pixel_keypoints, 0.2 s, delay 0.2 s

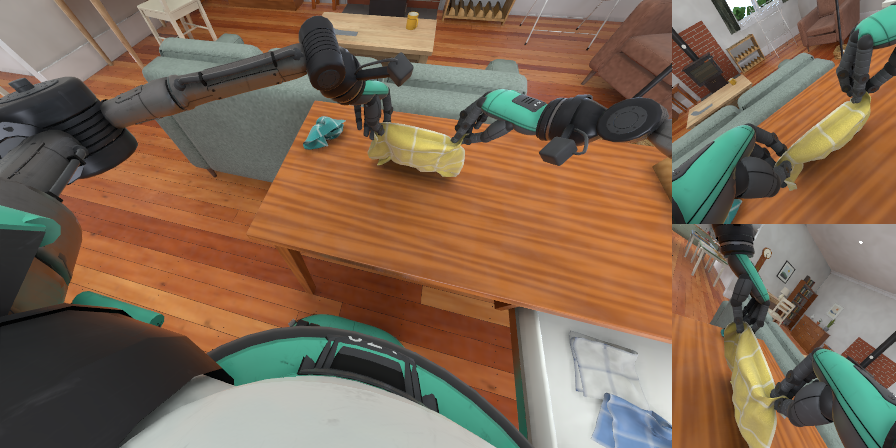R 259 -180 466, -25 15 96, -53 -85 0, 0, tips 13 41 124, 24 49 125, 4 52 126, -12 47 121, -28 49 109. L 90 -196 489, 23 54 81, -49 78 -38, 0, tips 19 -57 119, 23 -68 124, 5 -43 123, -12 -47 122, -28 -49 109. Base. Head 15 54. Camera 1277, -3 -48 -87

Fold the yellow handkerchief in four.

R680335466623399474618386475t505517493i496489495m500494497l500501500 L532297473534392469539380477t497496498i499508498m500501500r500500500l500500500 B500500500
